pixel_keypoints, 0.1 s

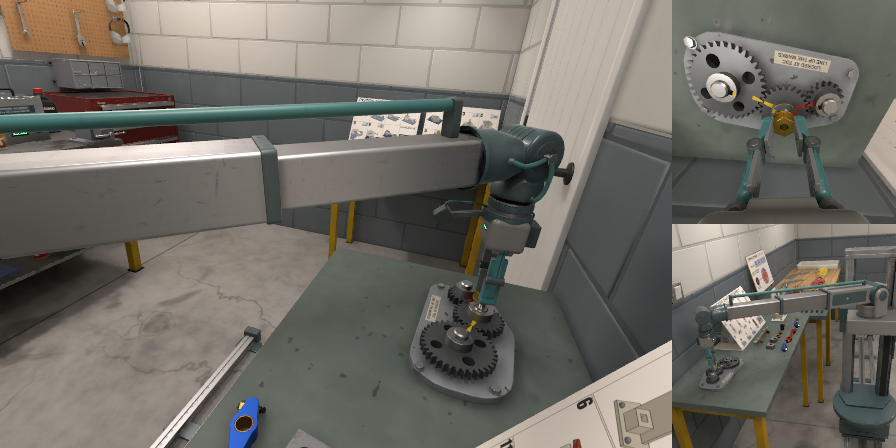R 249 108 579, -7 92 39, 19 -38 91, 25. Base. Camera 399, 7 -92 -39

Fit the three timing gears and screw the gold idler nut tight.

R666502504649609514645592495 B500500500
